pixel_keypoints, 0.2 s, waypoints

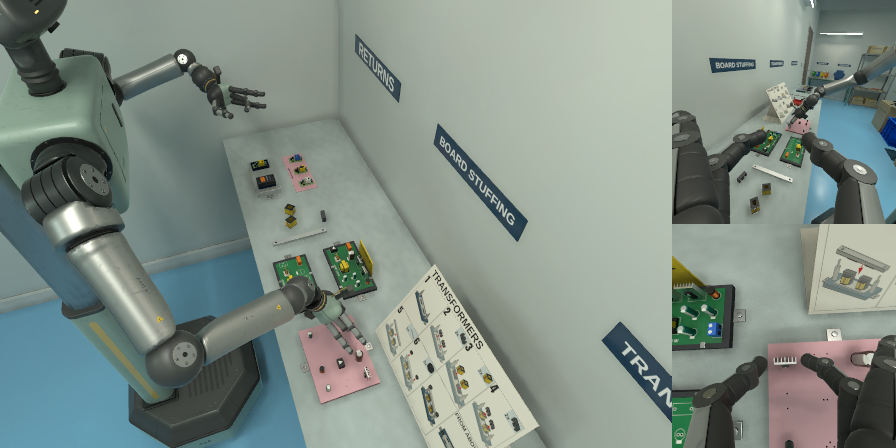R 26 270 1199, 50 44 75, 35 69 -64, 38, tips 0 -28 145, 23 102 130, 0 27 147, -23 103 129. L -313 -358 1310, 62 63 -47, -78 46 -42, 39, tips 0 29 145, 23 -99 132, 0 -28 146, -23 -99 132. Base. Camera 1125, 0 -68 -73

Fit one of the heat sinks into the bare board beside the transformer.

R488620502506628498512649503t500500500i500501499m500500500r500501500 L383304501392337499411326502t500501500i500496496m500500500r500496496 B500500500
